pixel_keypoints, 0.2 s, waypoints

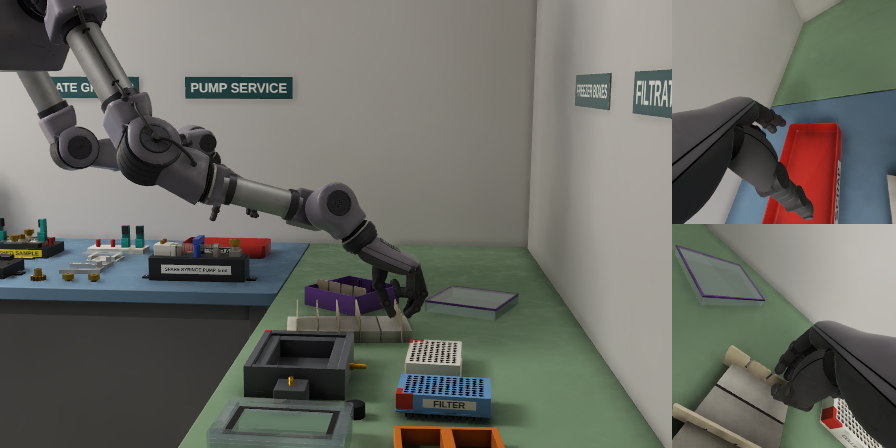R 112 150 1526, 8 98 16, 100 -9 3, 13, tips 15 33 124, 22 61 125, 5 61 125, -11 40 66, -27 38 59. L -264 -24 2245, 0 99 16, -83 9 -55, 96, tips 15 12 123, 26 -105 124, 5 -106 125, -16 -106 122, -40 -102 103. Base. Camera 1290, 0 -99 -16

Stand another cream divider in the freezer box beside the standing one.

R558527500555627500570626500t500504500i500495500m500496500r500500500l500500500 B500500500
